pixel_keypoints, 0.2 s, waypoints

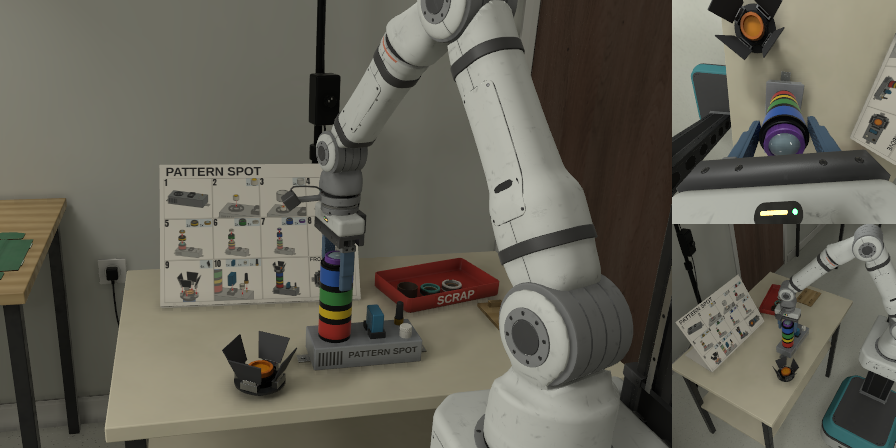R 1 89 1225, -4 94 35, -39 -33 86, 66. Base. Camera 666, 4 -94 -34

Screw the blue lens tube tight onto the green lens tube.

R502478500518586508482563493 B500500500
